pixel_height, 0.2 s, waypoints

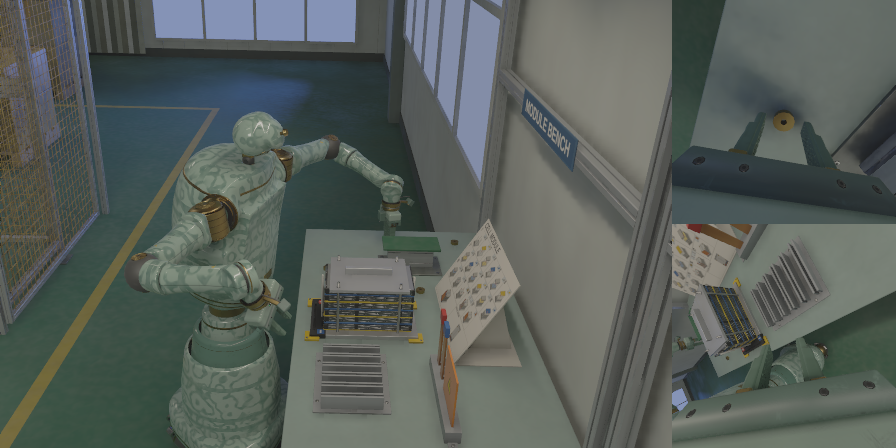R -109 909 1356, 42 81 41, -26 54 -80, 34. L 226 1128 2277, 0 100 0, 25 0 -97, 50. Base. Camera 1155, 1 43 90, 100 -2 0

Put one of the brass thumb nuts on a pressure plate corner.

R282322246 L388239018500500500500 B500500500
